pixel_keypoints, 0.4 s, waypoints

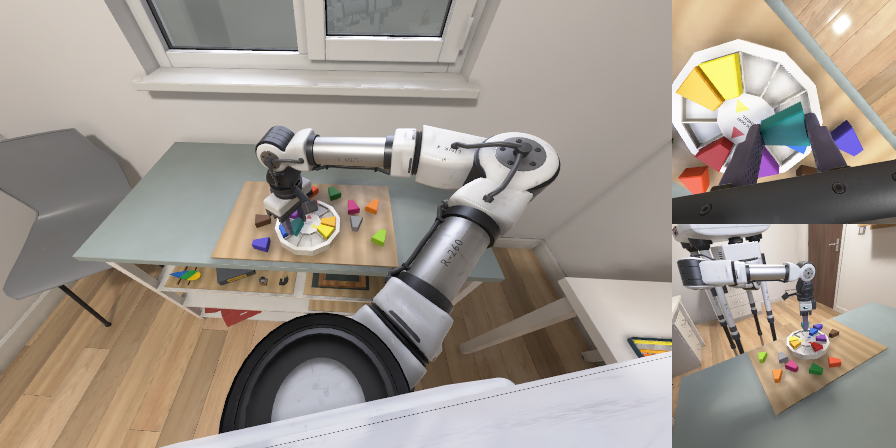R -107 -2 593, 0 61 79, -58 64 -50, 42. Camera 555, 0 -62 -79

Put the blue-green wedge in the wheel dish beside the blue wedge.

R448455505462494502449513507
